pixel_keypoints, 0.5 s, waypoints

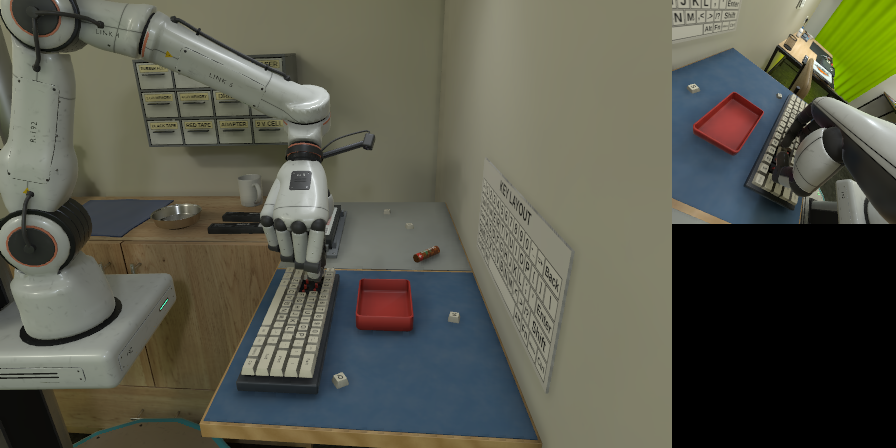R -32 87 749, 5 92 38, -10 39 -92, 1, tips 24 50 155, 26 81 157, 9 63 90, -14 60 80, -31 60 72. Base. Camera 412, -4 -93 -37

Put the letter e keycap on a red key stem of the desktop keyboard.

R476487495481581490480587496t500507497i501494497m500500500r500500500l501500500 B500500500
